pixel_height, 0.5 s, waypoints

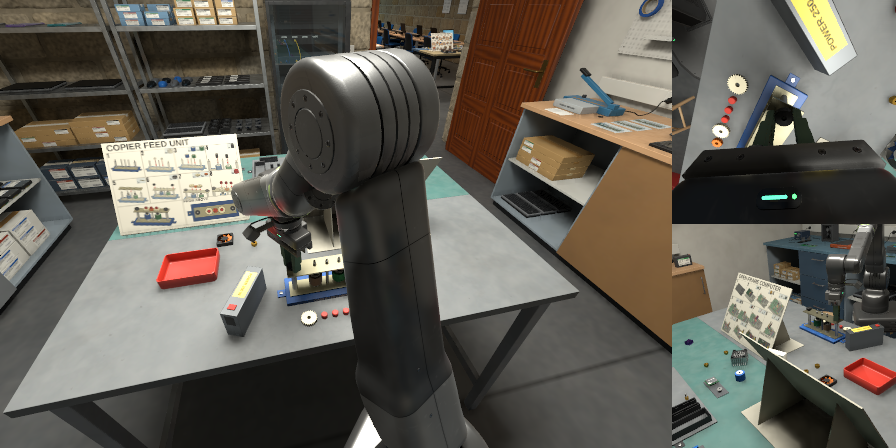R -109 518 516, 0 100 0, -72 0 69, 25. Base. Camera 624, 0 61 80, 100 0 0

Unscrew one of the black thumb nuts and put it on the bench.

R291263106500365500475 B500500500
